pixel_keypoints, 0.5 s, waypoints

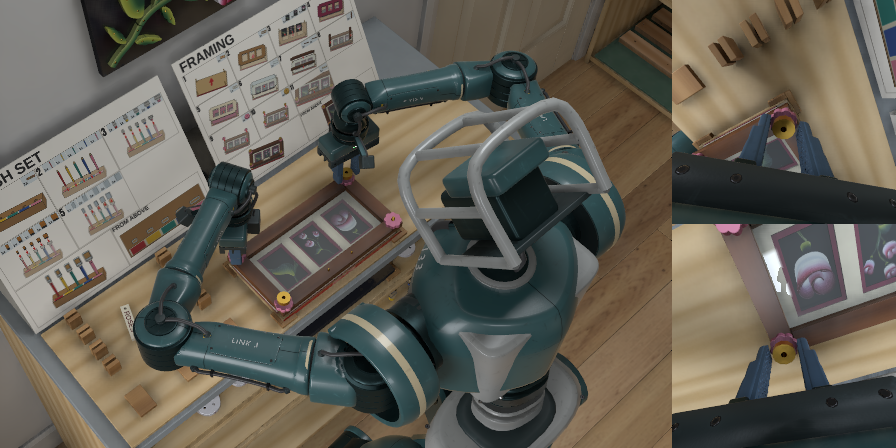R 21 -101 1889, -3 56 83, -82 46 -34, 31. L -182 47 1782, -4 55 83, 1 -83 55, 31. Base. Camera 1588, 3 -55 -83

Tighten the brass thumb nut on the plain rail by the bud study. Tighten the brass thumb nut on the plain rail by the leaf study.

R512363500509406503510437497 L398481500390527496412546504 B500500500
